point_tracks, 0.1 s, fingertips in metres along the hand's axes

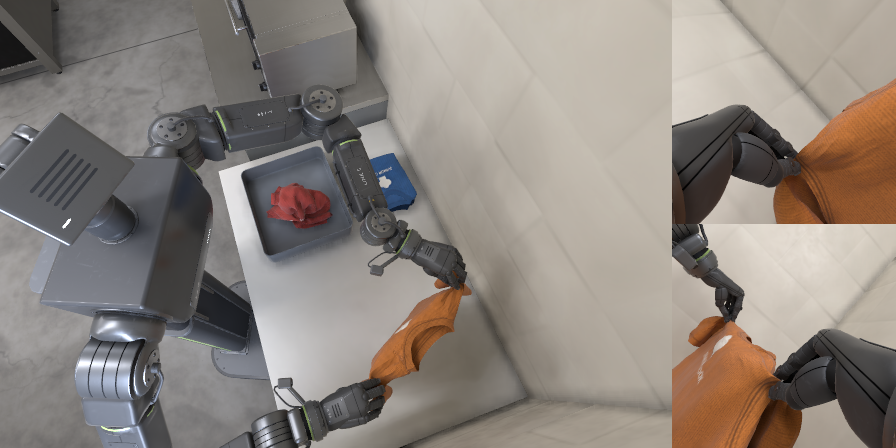R 74 309 708, 68 5 73, 64 -52 -56, 0, tips 13 32 105, 18 45 106, 3 44 107, -11 40 103, -23 40 92. L 250 124 781, 63 58 52, -61 -5 79, 0, tips 14 -31 104, 19 -43 106, 3 -43 106, -10 -38 103, -23 -40 92. Base. Camera 1208, -5 -40 -92
0: (330.2, 404.3, 0.620)
1: (369.9, 386.5, 0.714)
2: (377.3, 383.6, 0.703)
3 thumb: (0.013, 0.032, 0.105)
4 index: (0.018, 0.045, 0.106)
5 middle: (0.003, 0.044, 0.107)
6 ring: (-0.011, 0.040, 0.103)
7 little: (-0.023, 0.040, 0.092)
10: (425.3, 251.0, 0.719)
11: (450.0, 281.1, 0.789)
12: (458.2, 282.7, 0.773)
13 thumb: (0.014, -0.031, 0.104)
14 index: (0.019, -0.043, 0.106)
15 middle: (0.003, -0.043, 0.106)
16 ring: (-0.010, -0.038, 0.103)
17 little: (-0.023, -0.040, 0.092)
base: (0.000, 0.000, 0.000)

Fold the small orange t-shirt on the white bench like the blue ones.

0: (318.1, 410.2, 0.619)
1: (361.7, 393.0, 0.709)
2: (368.9, 390.6, 0.697)
3 thumb: (0.021, 0.079, 0.068)
4 index: (0.014, 0.013, 0.087)
5 middle: (0.005, 0.027, 0.096)
6 ring: (-0.010, 0.039, 0.102)
7 little: (-0.023, 0.041, 0.092)
10: (436.7, 268.9, 0.706)
11: (461.4, 301.2, 0.771)
12: (469.6, 303.7, 0.754)
13 thumb: (0.021, -0.077, 0.069)
14 index: (0.013, -0.013, 0.086)
15 middle: (0.005, -0.027, 0.096)
